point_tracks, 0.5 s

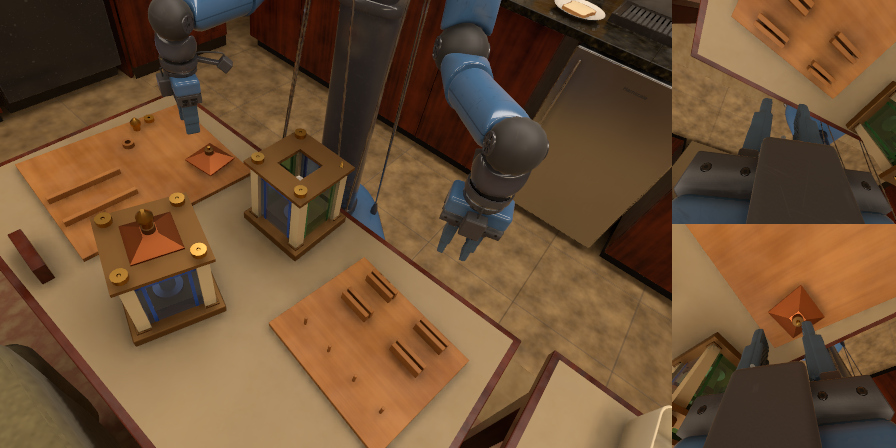R -321 -226 911, -13 63 77, -45 -72 52, 41. L 202 39 710, -13 63 77, -92 -36 14, 28. Base. Camera 765, 13 -62 -77
0: (179.6, 69.9, 0.818)
1: (192.3, 128.4, 0.895)
2: (184.7, 111.6, 0.927)
10: (481.8, 198.7, 0.618)
11: (439.9, 240.6, 0.714)
12: (466.9, 251.0, 0.707)
base: (0.000, 0.000, 0.000)

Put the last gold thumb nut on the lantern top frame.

0: (142.9, 63.4, 0.891)
1: (161.9, 116.6, 0.972)
2: (146.7, 103.9, 0.993)
10: (481.8, 198.9, 0.618)
11: (439.9, 240.7, 0.714)
12: (467.0, 251.2, 0.707)
